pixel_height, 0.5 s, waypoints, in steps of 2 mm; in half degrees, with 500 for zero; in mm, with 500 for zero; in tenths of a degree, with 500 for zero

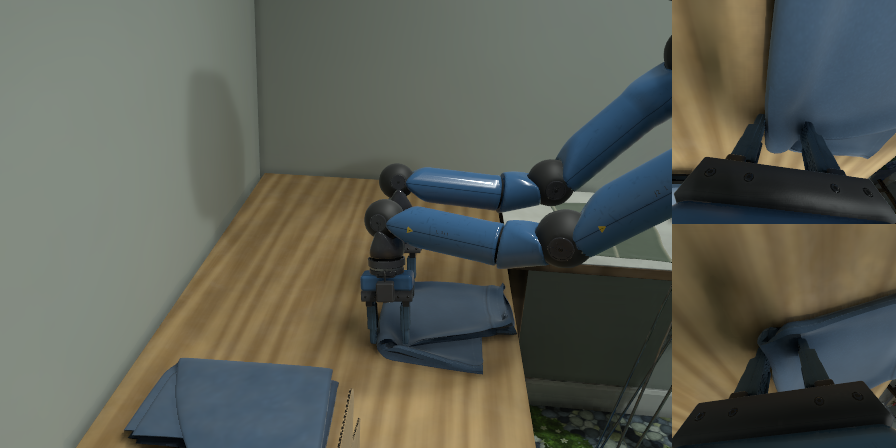R 145 745 1362, 5 96 -29, 98 -10 -17, 39. L 110 746 1165, 6 97 -24, 98 -11 -17, 50. Base. Camera 1546, 0 40 91, 100 -1 0

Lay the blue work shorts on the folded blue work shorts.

R400285400500500500503 L391336398500500500490
